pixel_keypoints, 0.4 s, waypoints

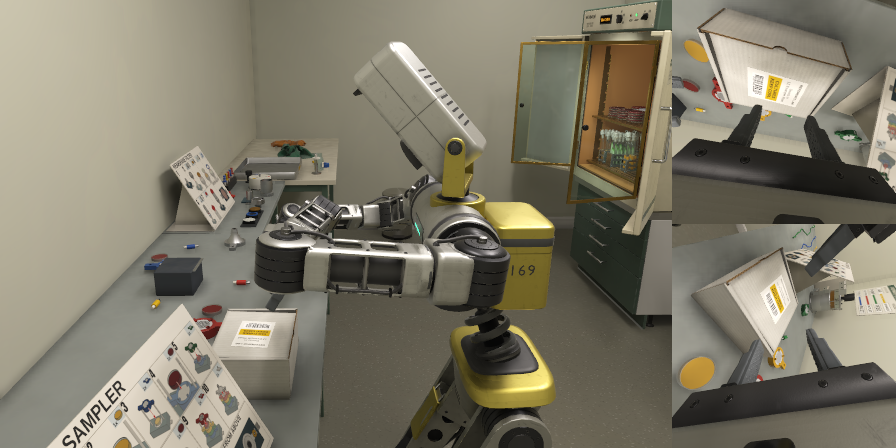R -171 121 1357, -25 66 -71, -12 -74 -66, 60. L -128 153 1185, -50 83 27, -1 30 -95, 60. Base. Camera 687, -1 -95 -30

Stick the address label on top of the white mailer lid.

R444523500 L473524477443608477447584478
